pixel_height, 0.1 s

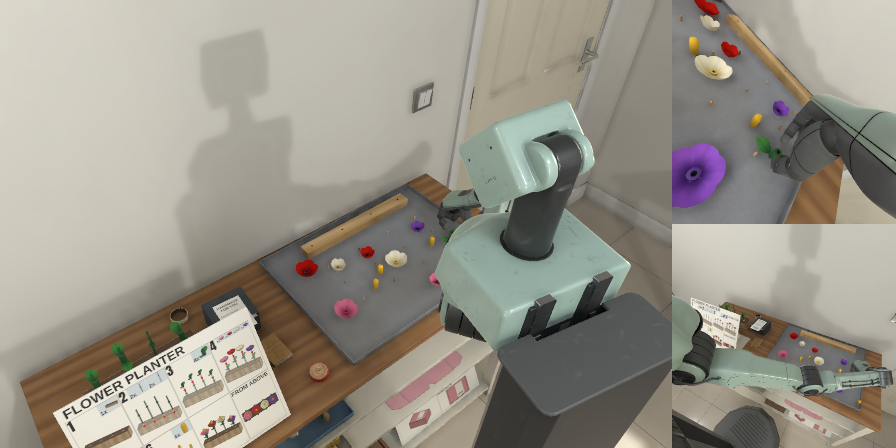R 357 1170 1260, 0 100 0, -81 0 58, 15, tips 19 32 149, 20 80 150, 8 53 90, -13 48 80. Base. Camera 1215, -1 67 74, 100 1 0

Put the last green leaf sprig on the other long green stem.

R451230032500500500499t500500500i500500500m500500500r500500499 B500500500
